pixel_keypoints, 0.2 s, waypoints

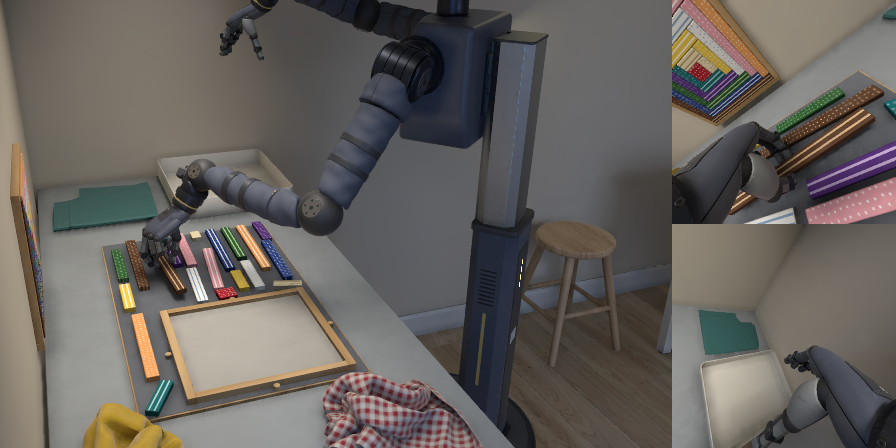R -248 -449 1936, -1 92 40, -88 -20 43, 96, tips 15 -12 123, 21 106 124, 4 106 125, -13 107 122, -28 104 102. L -396 83 1686, 0 91 41, 89 -19 42, 21, tips 15 -29 124, 24 -65 126, 6 -65 126, -10 -41 63, -21 -39 57. Base. Camera 804, 1 -91 -40

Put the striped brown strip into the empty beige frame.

R404175500 L329479483344547482333553487t500497499i500501500m500502500r500500500l500500500 B500500500
